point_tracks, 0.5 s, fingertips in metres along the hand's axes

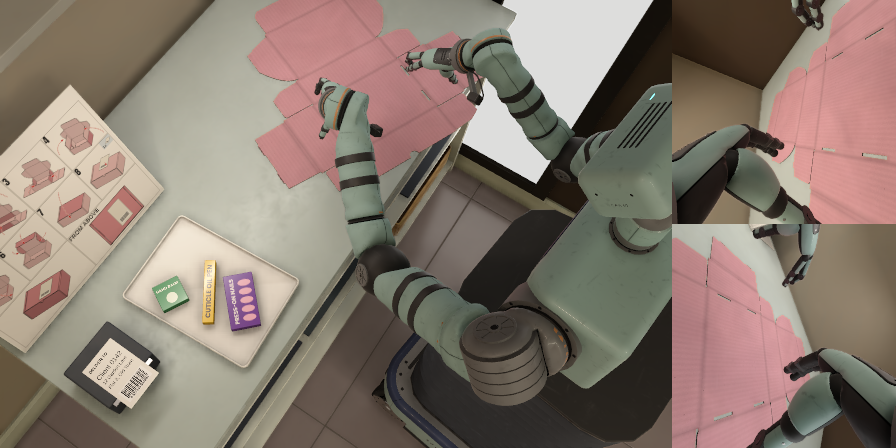R 201 -317 1468, 5 10 99, -94 -32 8, 81, tips 13 -10 103, 18 89 104, 3 90 105. L -28 -226 1422, -33 35 88, 1 93 -37, 81, tips 13 10 103, 18 -89 104, 3 -90 105. Base. Camera 2162, 2 -39 -92
0: (436.3, 52.8, 1.349)
1: (453.8, 79.6, 1.464)
2: (408.1, 65.0, 1.472)
3 thumb: (0.013, -0.010, 0.103)
4 index: (0.018, 0.089, 0.104)
5 middle: (0.003, 0.090, 0.105)
10: (341.3, 80.6, 1.317)
11: (321.5, 133.6, 1.404)
12: (321.2, 90.5, 1.440)
13 thumb: (0.013, 0.010, 0.103)
14 index: (0.018, -0.089, 0.104)
15 middle: (0.003, -0.090, 0.105)
base: (0.000, 0.000, 0.000)

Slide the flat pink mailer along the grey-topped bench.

0: (436.1, 52.5, 1.350)
1: (453.5, 79.4, 1.465)
2: (407.9, 64.8, 1.473)
10: (341.1, 80.3, 1.318)
11: (321.3, 133.3, 1.404)
12: (321.0, 90.2, 1.441)
base: (0.026, -0.102, 0.119)
